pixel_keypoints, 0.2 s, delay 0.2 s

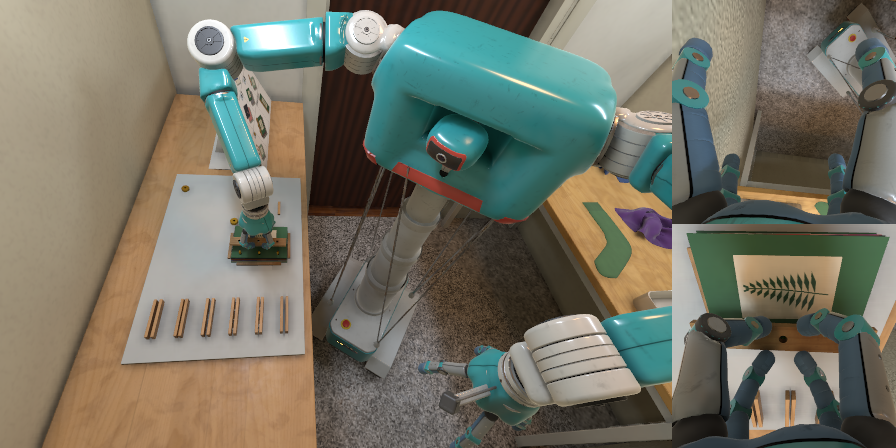R -207 42 840, -14 59 79, 76 58 -30, 31, tips 0 -22 121, 23 0 122, 0 22 121, -20 0 121. L 199 255 467, -13 59 80, -87 -46 20, 126, tips 0 73 123, 73 0 123, 0 -73 123, -73 0 123. Base. Camera 793, 13 -59 -79

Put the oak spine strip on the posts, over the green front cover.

R420489492418524491427535497t500505498i489500495m500490495r508500496 L679730500587713500679796500 B500500500
